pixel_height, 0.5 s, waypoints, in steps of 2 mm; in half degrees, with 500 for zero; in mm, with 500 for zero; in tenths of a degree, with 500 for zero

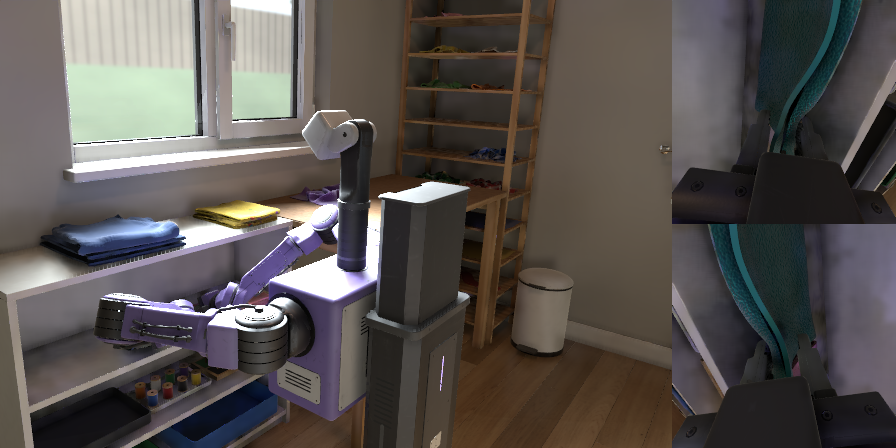R -401 709 1530, -66 54 52, -42 -84 33, 30. L -514 708 1386, -66 53 52, 42 85 -33, 30. Base. Camera 1243, 1 25 97, 100 -3 0

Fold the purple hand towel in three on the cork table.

R207317273493500491500 L153338274493500492500 B500500500
